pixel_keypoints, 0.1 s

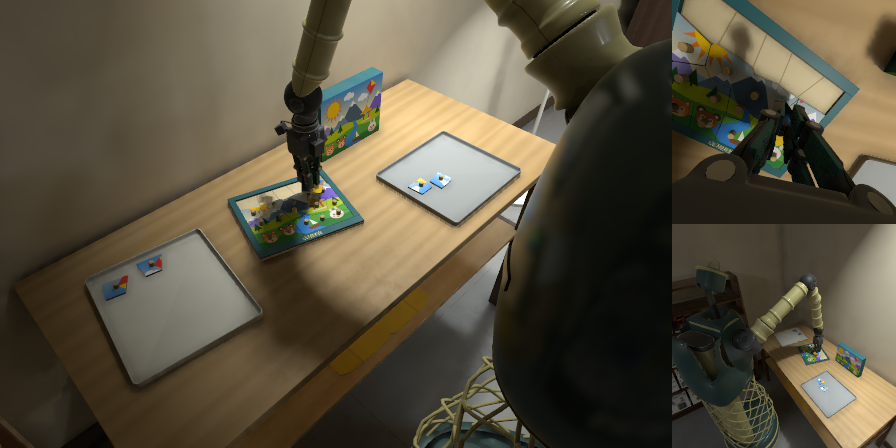R -71 -121 1245, 1 72 70, 72 -49 49, 11. Base. Camera 859, 0 -72 -69

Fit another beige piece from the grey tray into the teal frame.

R444376498446436500451430497
